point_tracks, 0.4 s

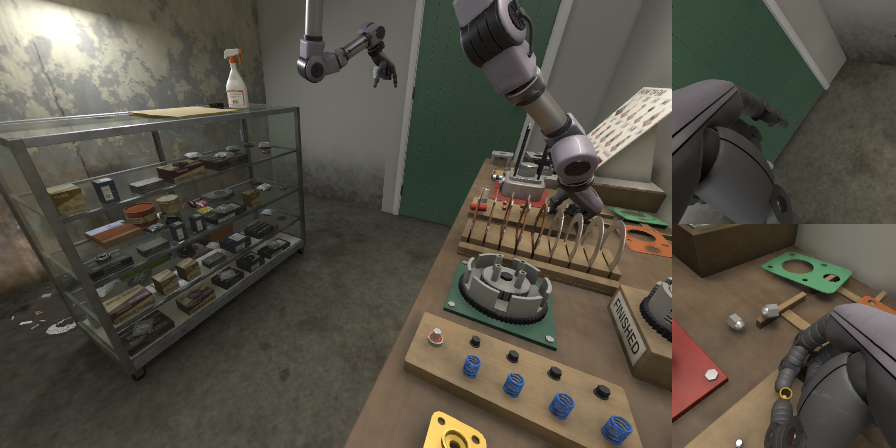R 621 -25 776, -4 61 79, 99 13 -5, 1, tips 16 32 108, 21 52 109, 5 44 71, -11 40 63, -27 38 57. L 229 -651 1309, -1 89 46, -84 24 -48, 71, tips 15 12 123, 26 -104 124, 5 -44 75, -11 -40 66, -27 -38 60. Base. Camera 1143, 1 -89 -46
0: (592.5, 182.8, 0.682)
1: (555.2, 213.6, 0.777)
2: (562.9, 214.6, 0.776)
3: (0.016, 0.032, 0.108)
4: (0.021, 0.052, 0.109)
5: (0.005, 0.044, 0.071)
6: (-0.011, 0.040, 0.063)
7: (-0.027, 0.038, 0.057)
10: (386.4, 53.9, 1.254)
11: (376.5, 83.9, 1.287)
12: (391.3, 83.8, 1.331)
13: (0.015, 0.012, 0.123)
14: (0.026, -0.104, 0.124)
15: (0.005, -0.044, 0.075)
16: (-0.011, -0.040, 0.066)
17: (-0.027, -0.038, 0.060)
base: (0.000, 0.000, 0.000)

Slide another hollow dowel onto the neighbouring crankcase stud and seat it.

0: (595.7, 176.4, 0.673)
1: (557.8, 208.3, 0.769)
2: (565.3, 209.3, 0.768)
3: (0.016, 0.034, 0.108)
4: (0.021, 0.050, 0.108)
5: (0.005, 0.044, 0.069)
6: (-0.011, 0.041, 0.060)
7: (-0.027, 0.039, 0.055)
10: (386.4, 53.9, 1.254)
11: (376.4, 83.8, 1.287)
12: (391.2, 83.7, 1.331)
15: (0.005, -0.044, 0.074)
17: (-0.027, -0.038, 0.059)
